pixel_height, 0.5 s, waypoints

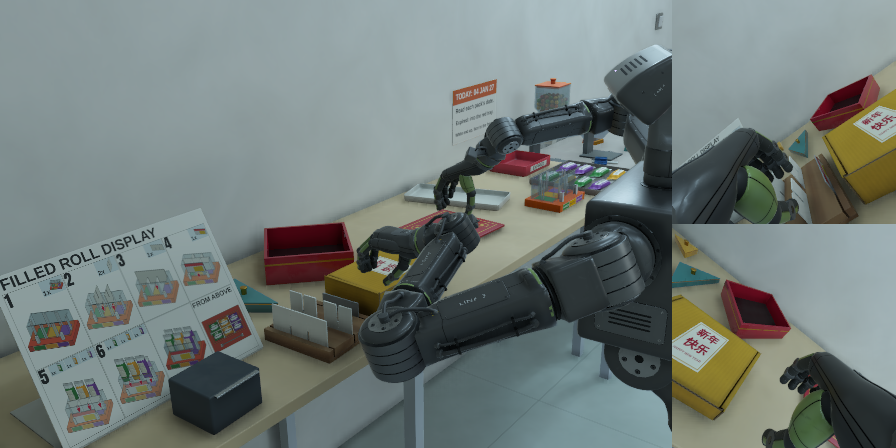R 254 555 1619, -6 100 4, -74 -7 67, 60, tips 15 9 124, 21 84 126, 4 84 125, -13 85 121, -27 86 109. L 58 575 1323, -38 87 32, 67 50 -55, 30, tips 9 -19 124, 21 -63 126, 4 -63 125, -13 -64 122, -27 -66 110. Base. Camera 740, -2 34 94, 100 5 0

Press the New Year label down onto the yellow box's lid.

done
